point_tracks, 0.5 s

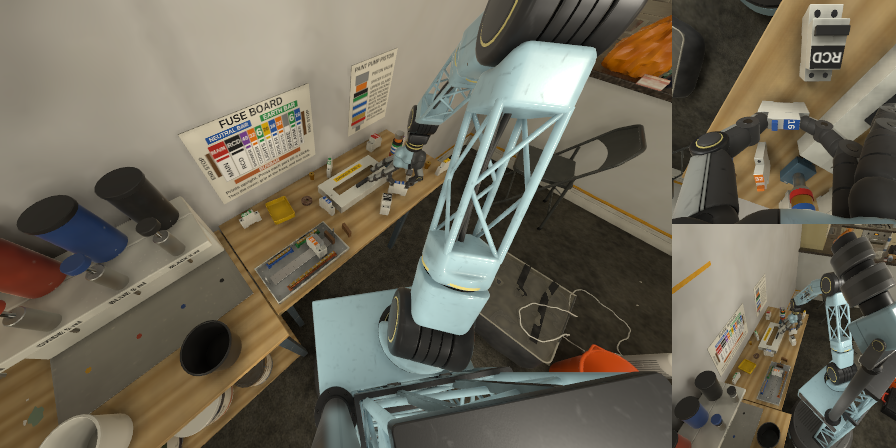R 269 -176 938, -2 54 84, -97 -23 12, 39, tips 0 -33 176, 30 121 160, 0 30 177, -30 123 159. Camera 757, 0 -55 -83
0: (407.8, 158.3, 0.838)
1: (406.4, 182.4, 0.935)
2: (392.2, 179.4, 0.942)
3: (0.000, -0.033, 0.176)
4: (0.030, 0.121, 0.160)
5: (0.000, 0.030, 0.177)
6: (-0.030, 0.123, 0.159)

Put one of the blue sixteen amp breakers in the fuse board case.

0: (409.8, 152.6, 0.815)
1: (406.1, 177.4, 0.913)
2: (395.7, 175.3, 0.918)
3: (0.000, 0.006, 0.158)
4: (0.030, 0.110, 0.169)
5: (0.000, -0.025, 0.146)
6: (-0.030, 0.108, 0.170)
